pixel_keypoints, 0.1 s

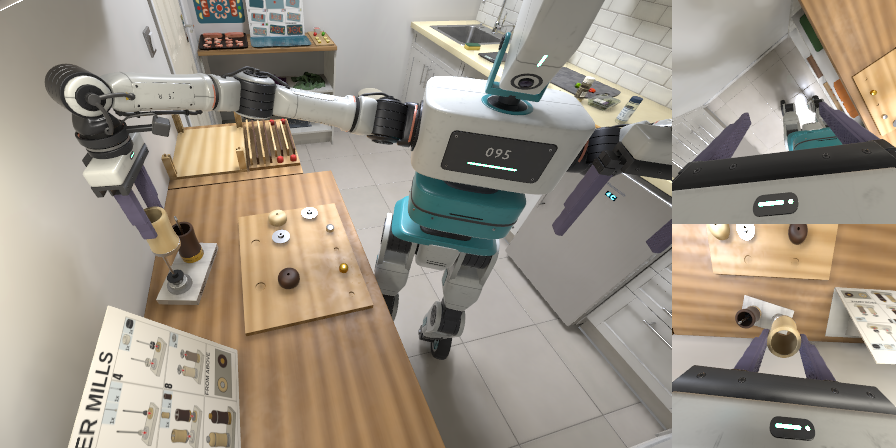R -368 -6 619, -3 70 71, 16 71 -69, 55. L 425 15 481, -4 70 71, -97 -19 13, 128. Base. Camera 719, 4 -70 -71

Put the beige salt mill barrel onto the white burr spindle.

R278411496305472487307501508 L832419500 B500500500
